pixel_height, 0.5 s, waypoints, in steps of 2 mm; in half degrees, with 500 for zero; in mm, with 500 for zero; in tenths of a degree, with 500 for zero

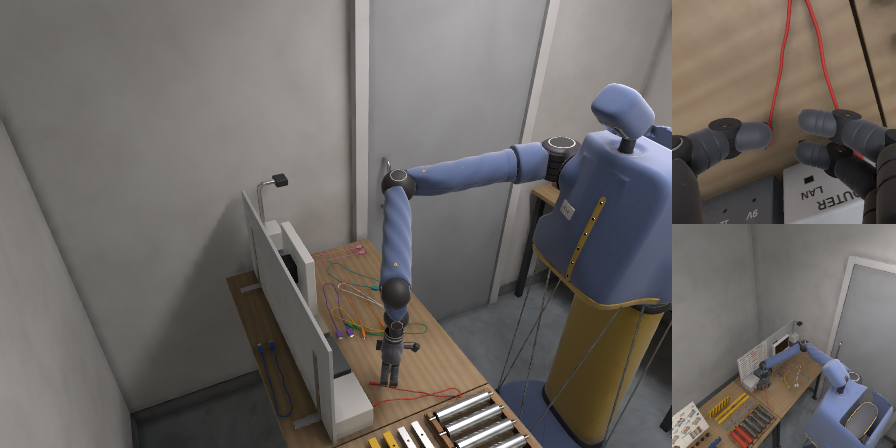R 134 1314 1044, -6 100 -2, -12 -2 -99, 20, tips 0 -22 159, 15 20 160, -15 21 160. Base. Camera 1389, -2 56 83, 100 3 0

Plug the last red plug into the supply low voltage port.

R382371037500503500501t500500500i500500500m500500500 B500500500
